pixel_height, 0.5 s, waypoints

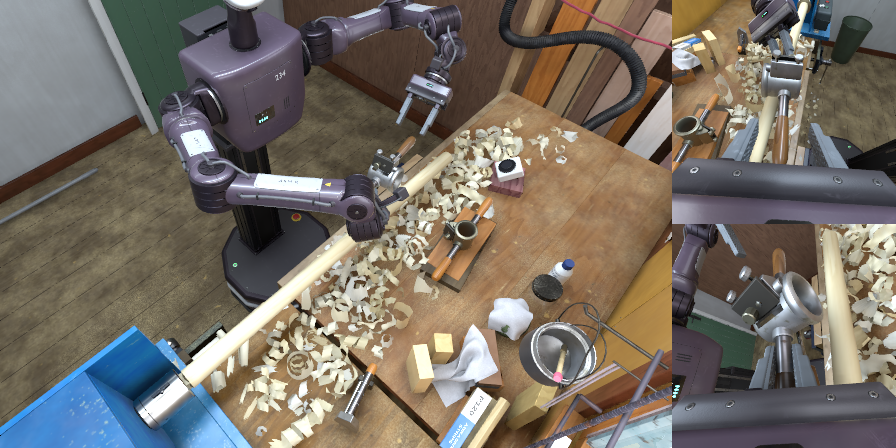R 85 817 695, 12 47 88, 61 66 -44, 19. L 199 757 860, -46 60 -65, -82 -1 57, 60. Camera 1065, 0 81 58, 100 0 0

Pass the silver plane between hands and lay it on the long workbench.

R369187249501500499481 L406133291499500500495
